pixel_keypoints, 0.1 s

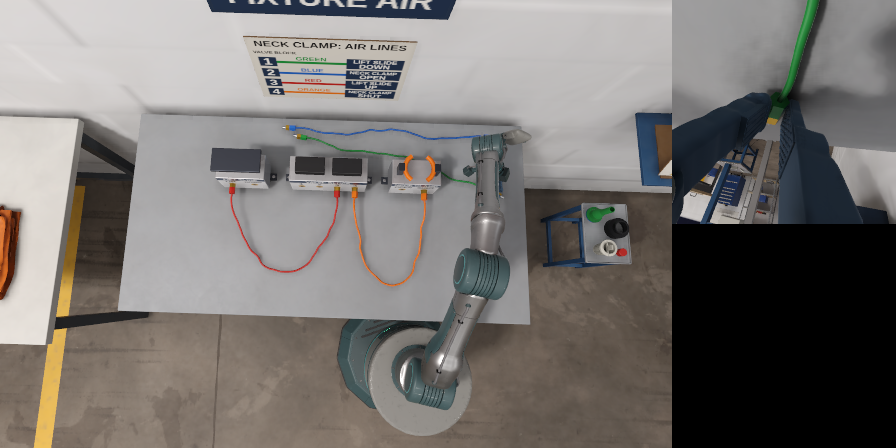R 525 -111 1327, 43 39 81, 44 -88 19, 14. Base. Camera 1310, 0 -17 -99

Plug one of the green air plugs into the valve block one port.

R657417477661448480663440478
